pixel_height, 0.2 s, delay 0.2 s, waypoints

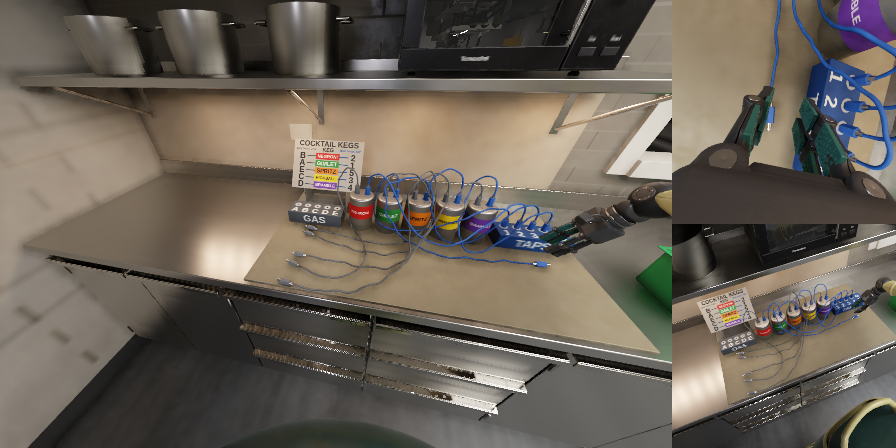R 692 487 539, -31 89 33, 29 -24 93, 36. Base. Camera 604, -1 59 80, 100 1 0

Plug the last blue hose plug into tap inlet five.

R546247098479489475500 B500500500
